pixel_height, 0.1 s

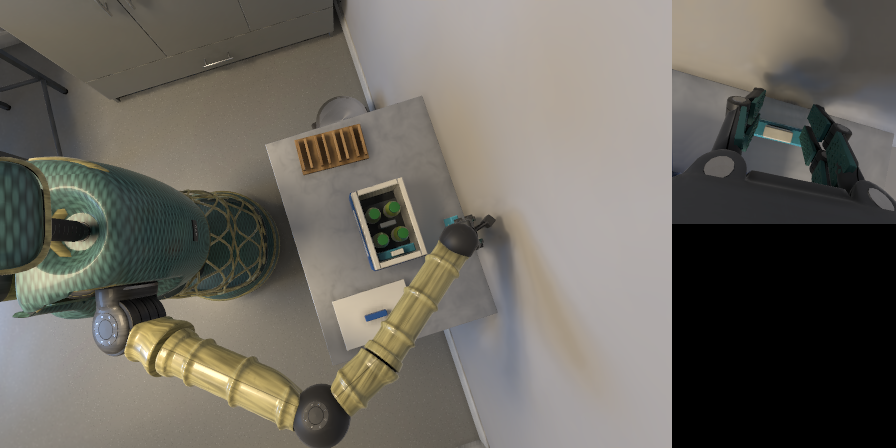R 382 1042 61, 44 88 15, 31 0 -95, 56. Base. Camera 1154, -1 100 8, 100 1 0

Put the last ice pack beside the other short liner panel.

R469231112500500500493
